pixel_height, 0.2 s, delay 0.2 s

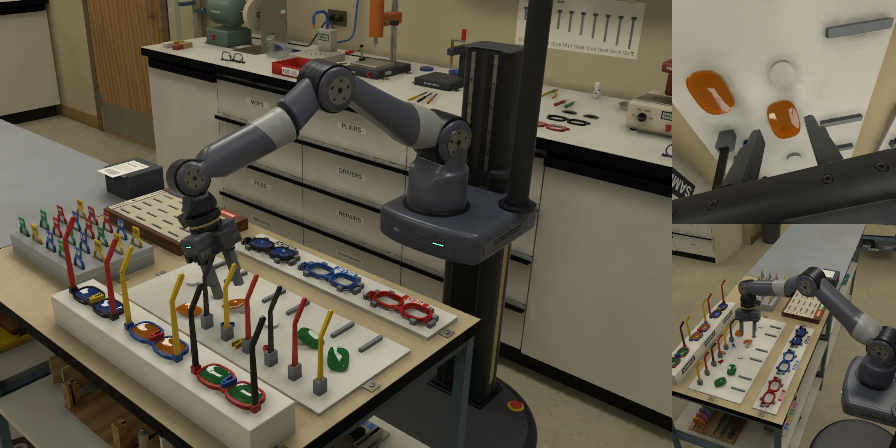R -205 684 1232, 30 94 -15, 55 -4 84, 48. Base. Camera 730, 0 41 91, 100 -1 0

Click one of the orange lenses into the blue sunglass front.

R229292033500500500500
